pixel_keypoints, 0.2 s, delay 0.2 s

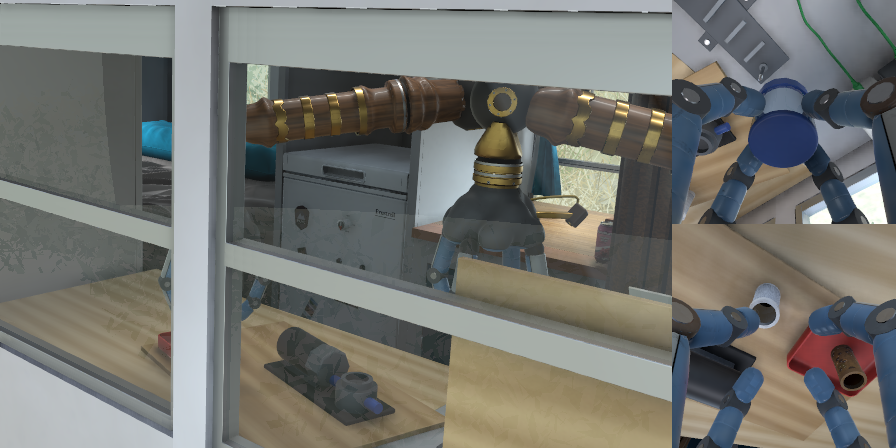R -187 135 1264, -5 97 22, -34 -22 92, 62, tips 0 -41 179, 41 0 179, 0 41 179, -41 0 178. L 188 126 1040, -5 97 22, 79 17 -58, 49, tips 0 34 178, 34 0 178, 0 -35 178, -34 0 178. Base. Camera 538, 5 -98 -22

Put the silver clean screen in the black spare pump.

R386536486389662487379637484t500500500i500500500m500500500r499500500 L654509500665653504627637496t500487494i480498491m502520491r519500492 B500500500
